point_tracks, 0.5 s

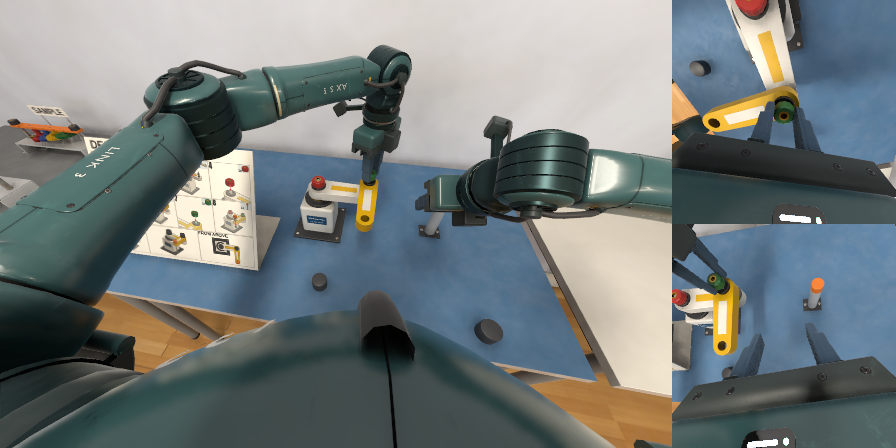R 193 -36 420, 1 6 100, 100 1 -1, 59. L 83 -122 534, -1 65 76, 63 -59 51, 27. Base. Head 9 49. Camera 533, 0 -65 -76
0: (477.7, 190.8, 0.300)
1: (416.5, 203.3, 0.421)
2: (458.8, 203.8, 0.420)
10: (377.8, 122.1, 0.442)
11: (375.1, 167.4, 0.546)
12: (364.3, 176.6, 0.522)
base: (0.000, 0.000, 0.000)
head: (0.160, 0.860)

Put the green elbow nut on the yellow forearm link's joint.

10: (377.9, 123.4, 0.444)
11: (371.9, 170.9, 0.541)
12: (367.2, 174.8, 0.531)
